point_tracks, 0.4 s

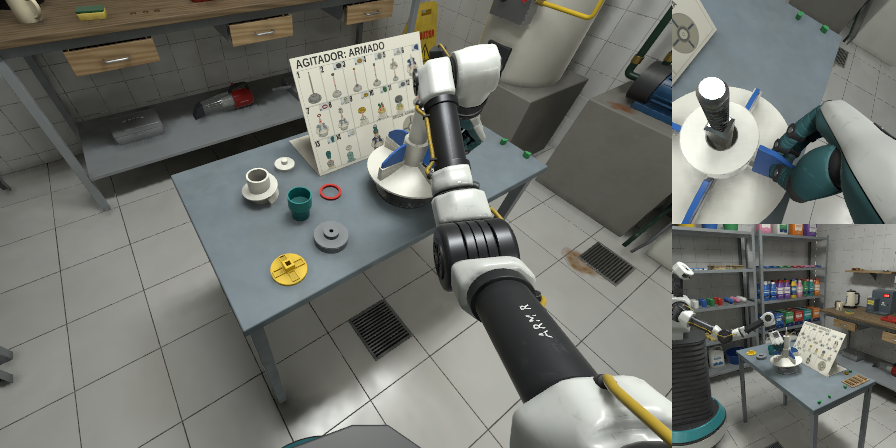R 235 -166 737, -37 59 72, 82 -15 55, 0, tips 16 38 123, 24 52 125, 7 52 125, -10 43 56, -22 42 51. Base. Head -18 42. Camera 607, 4 -65 -76
0: (473.8, 105.8, 0.651)
1: (435.1, 150.4, 0.732)
2: (440.7, 150.2, 0.743)
3: (0.016, 0.038, 0.123)
4: (0.024, 0.052, 0.125)
5: (0.007, 0.052, 0.125)
6: (-0.010, 0.043, 0.056)
7: (-0.022, 0.042, 0.051)
base: (0.000, 0.000, 0.000)
head: (-0.313, 0.734)

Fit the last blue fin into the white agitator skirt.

0: (474.2, 110.2, 0.658)
1: (435.6, 153.5, 0.739)
2: (441.2, 153.0, 0.751)
3: (0.022, 0.076, 0.101)
4: (0.018, 0.030, 0.113)
5: (0.005, 0.033, 0.112)
